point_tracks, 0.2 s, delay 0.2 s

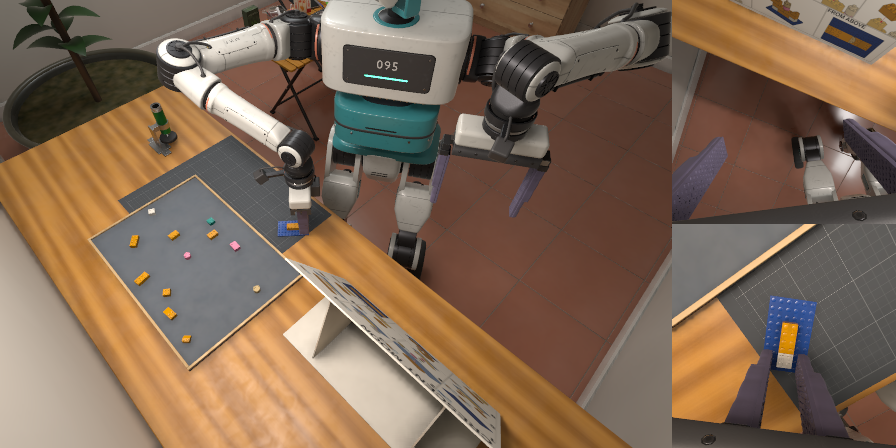R -82 0 1062, 0 60 80, -5 -80 60, 27. L 247 -41 740, 0 60 80, -97 -19 15, 128. Base. Camera 1665, 0 -60 -80
0: (299.9, 192.2, 0.967)
1: (303.1, 230.5, 1.048)
2: (302.9, 216.0, 1.076)
10: (493.5, 150.2, 0.645)
11: (431.4, 192.6, 0.751)
12: (515.9, 207.8, 0.730)
base: (0.000, 0.000, 0.000)

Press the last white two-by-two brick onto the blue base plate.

0: (291.1, 185.3, 0.951)
1: (294.4, 224.9, 1.032)
2: (295.6, 210.3, 1.060)
10: (493.4, 150.4, 0.645)
11: (431.4, 192.7, 0.751)
12: (515.8, 207.9, 0.730)
